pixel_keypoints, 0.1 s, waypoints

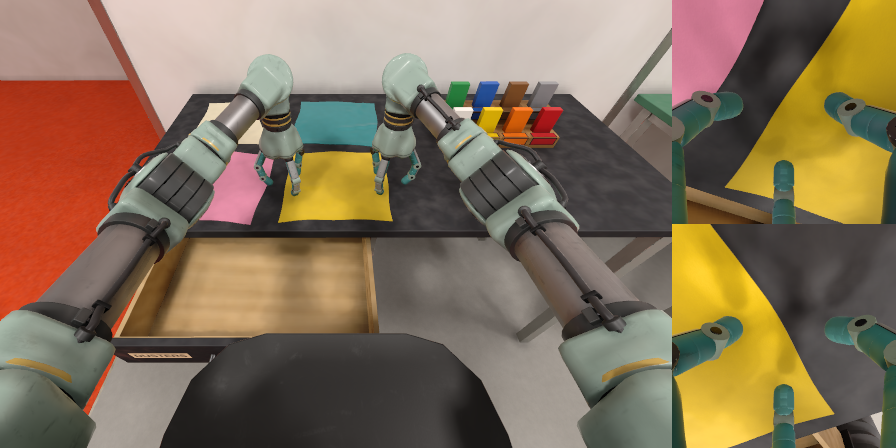R 127 -110 718, 0 66 75, 50 65 -57, 68, tips 0 -42 147, 36 21 146, -37 21 147. L -121 -107 716, 0 66 75, 50 -66 57, 68, tips 0 42 147, 37 -21 147, -36 -21 147. Base. Head 0 49. Camera 1298, 0 -66 -75

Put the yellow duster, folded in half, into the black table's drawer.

R558369498539416501562449495t500500500i501501499m500500500 L443370498460421496440449501i501500500m500500500 B506500501 E501500
